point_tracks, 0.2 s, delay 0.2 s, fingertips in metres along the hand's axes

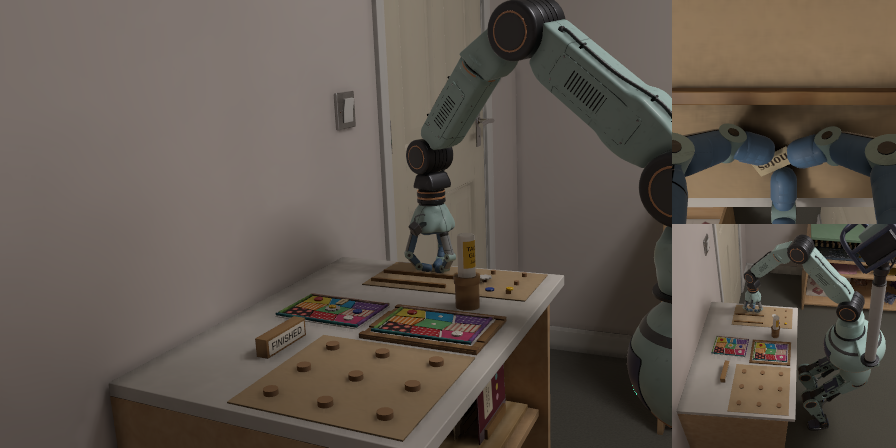R 211 101 1546, 7 97 22, -50 -16 85, 13, tips 0 -16 133, 10 6 133, -14 8 133. Base. Camera 1253, -7 -97 -22
0: (431.0, 215.8, 1.520)
1: (437.9, 271.7, 1.532)
2: (428.4, 268.5, 1.560)
3 thumb: (0.000, -0.016, 0.133)
4 index: (0.010, 0.006, 0.133)
5 middle: (-0.014, 0.008, 0.133)
base: (0.000, 0.000, 0.000)

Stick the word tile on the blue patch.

0: (431.2, 216.5, 1.520)
1: (436.3, 271.8, 1.537)
2: (430.5, 269.9, 1.554)
3 thumb: (0.000, -0.013, 0.131)
4 index: (0.010, 0.005, 0.131)
5 middle: (-0.010, 0.006, 0.131)
